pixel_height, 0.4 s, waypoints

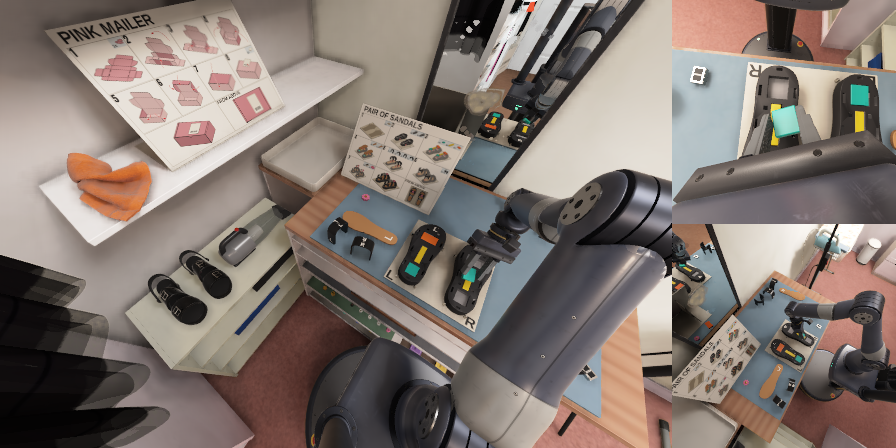R 398 610 273, -33 84 -43, -93 -23 28, 35. Base. Camera 707, 0 81 59, 100 0 0

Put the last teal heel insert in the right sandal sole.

R467292079469531496490 B500500500
